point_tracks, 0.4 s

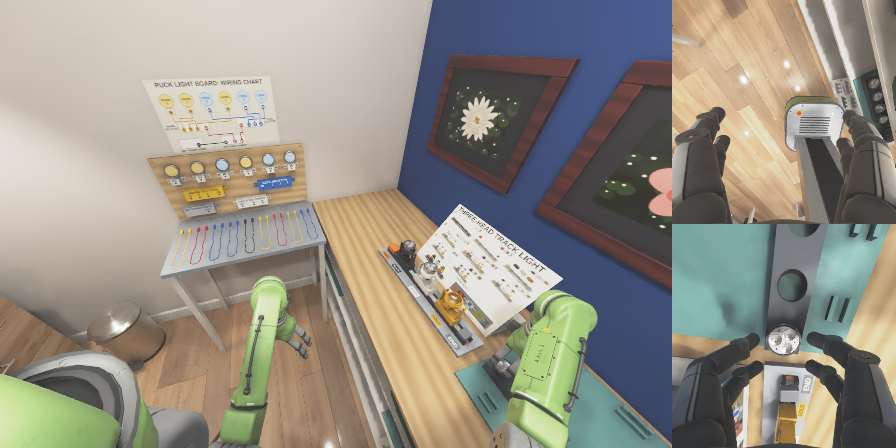R 490 388 637, 0 79 62, -88 29 -36, 52, tips 19 -34 147, 18 34 146, -18 33 146, -18 -34 146. L -160 368 691, 0 79 62, 98 14 -17, 126, tips 18 74 147, 18 -74 147, -18 -74 147, -18 74 147. Base. Camera 795, 0 -79 -62
0: (530.1, 339.8, 0.563)
1: (514.9, 353.1, 0.650)
2: (499.7, 366.0, 0.624)
3: (0.019, -0.034, 0.147)
4: (0.018, 0.034, 0.146)
5: (-0.018, 0.033, 0.146)
6: (-0.018, -0.034, 0.146)
10: (276.9, 322.5, 0.617)
11: (305.7, 347.9, 0.679)
12: (261.4, 337.0, 0.704)
13: (0.018, 0.074, 0.147)
14: (0.018, -0.074, 0.147)
15: (-0.018, -0.074, 0.147)
16: (-0.018, 0.074, 0.147)
base: (0.000, 0.000, 0.000)

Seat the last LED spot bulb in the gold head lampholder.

0: (527.0, 344.2, 0.574)
1: (512.6, 356.6, 0.661)
2: (497.4, 369.5, 0.635)
5: (-0.018, 0.034, 0.146)
10: (277.0, 322.5, 0.617)
11: (305.7, 347.8, 0.679)
12: (261.4, 337.0, 0.704)
